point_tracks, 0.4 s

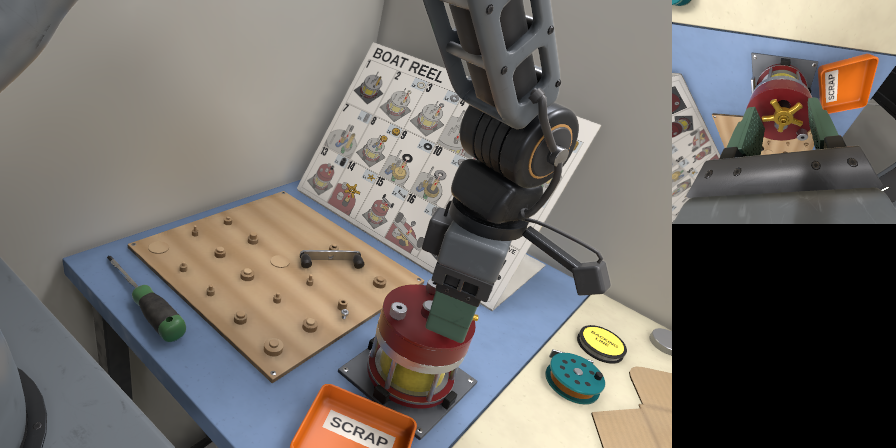R 122 83 536, -15 84 52, -43 42 -80, 56. Base. Camera 455, 15 -84 -52
0: (491.1, 203.5, 0.474)
1: (463.6, 285.8, 0.566)
2: (445.3, 326.2, 0.506)
base: (0.000, 0.000, 0.000)

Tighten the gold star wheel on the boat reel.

0: (492.4, 204.1, 0.473)
1: (444.3, 281.9, 0.567)
2: (467.8, 331.9, 0.504)
